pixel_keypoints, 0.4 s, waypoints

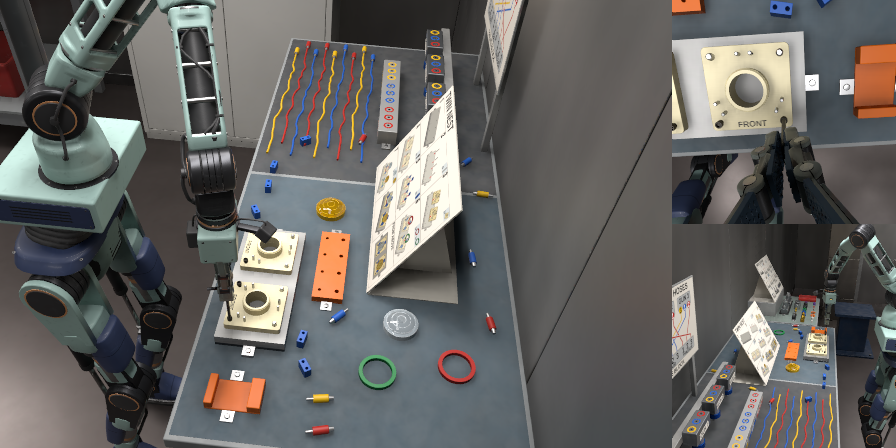R -200 119 1108, -5 71 70, 10 70 -70, 4. Base. Camera 1001, 4 -71 -70

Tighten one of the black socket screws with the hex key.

R385528501391590499389601503 B500500500
